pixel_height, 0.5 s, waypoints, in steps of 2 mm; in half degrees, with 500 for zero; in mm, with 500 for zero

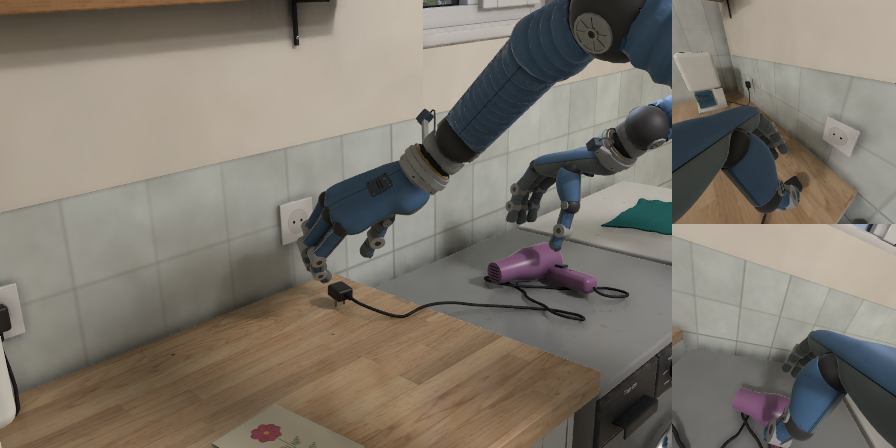R 413 515 1492, -32 95 3, -41 -16 90, 110, tips 27 6 198, 37 142 200, 7 143 200, -22 144 194. L -8 461 1240, -21 87 45, 93 4 36, 72, tips 27 -26 198, 37 -124 200, 7 -124 200, -22 -124 194. Camera 1493, -1 31 95, 100 5 0

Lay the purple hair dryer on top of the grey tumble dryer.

R571186536499500499501t499499500i500500500m500500500r500500500 L357227553499500499501t500500500i500500500m500500500r500500500
